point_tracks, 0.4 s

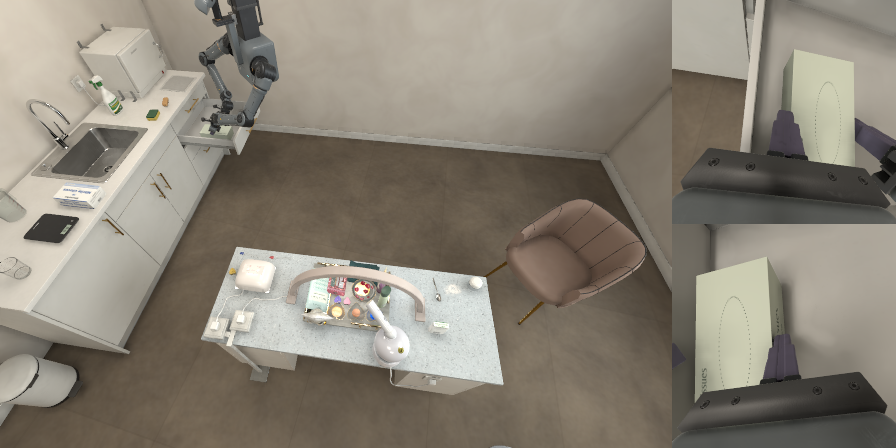R -976 -827 2508, -55 56 62, 4 -72 69, 0. L -993 -729 2397, -51 28 81, 22 -87 44, 0. Base. Camera 2246, 0 -58 -82
0: (223.3, 113.2, 2.434)
1: (218.4, 125.1, 2.501)
2: (219.1, 123.9, 2.515)
10: (213.8, 123.9, 2.299)
11: (211.7, 131.2, 2.401)
12: (210.6, 133.0, 2.392)
base: (0.000, 0.000, 0.000)

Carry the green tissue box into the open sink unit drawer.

0: (222.3, 114.8, 2.421)
1: (217.3, 126.7, 2.488)
2: (218.1, 125.5, 2.502)
10: (211.4, 120.8, 2.259)
11: (209.3, 128.4, 2.361)
12: (208.2, 130.2, 2.352)
